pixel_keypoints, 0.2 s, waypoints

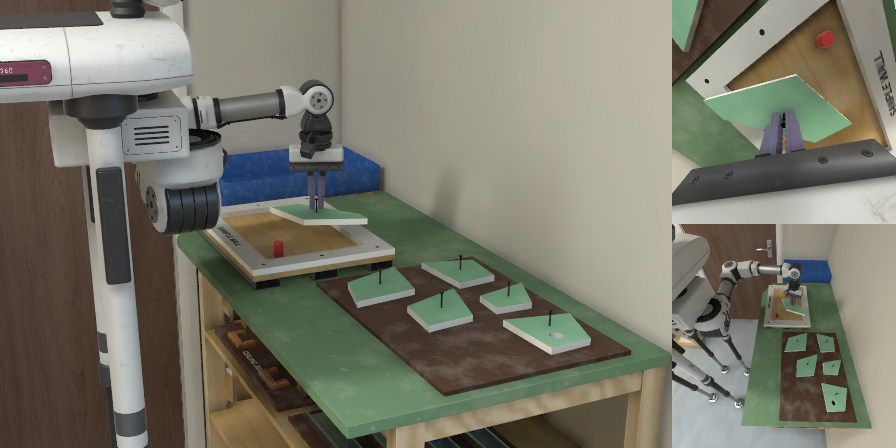R -41 -46 2094, 0 95 31, -100 1 -4, 6. Base. Camera 729, -1 -95 -31

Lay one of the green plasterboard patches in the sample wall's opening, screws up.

R467376522473456522463456522 B499500500
